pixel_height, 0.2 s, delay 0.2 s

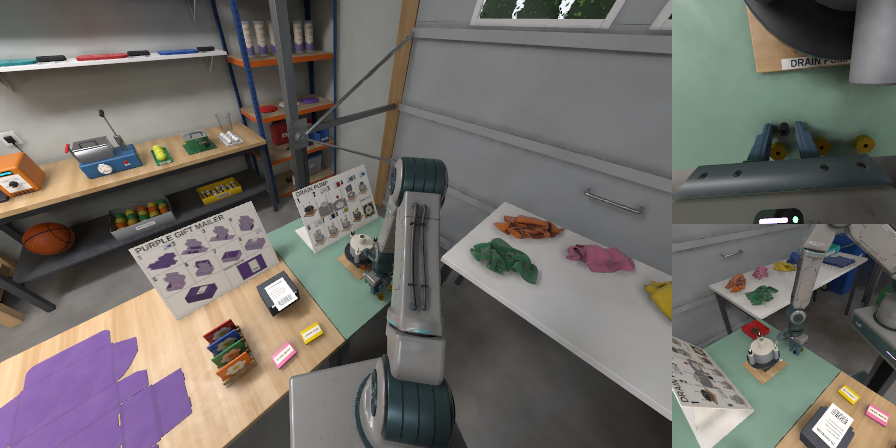R 165 807 488, 0 100 0, 78 0 63, 32. Base. Camera 822, 0 68 73, 100 0 0

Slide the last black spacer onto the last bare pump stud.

R376288015500500500468 B500500500
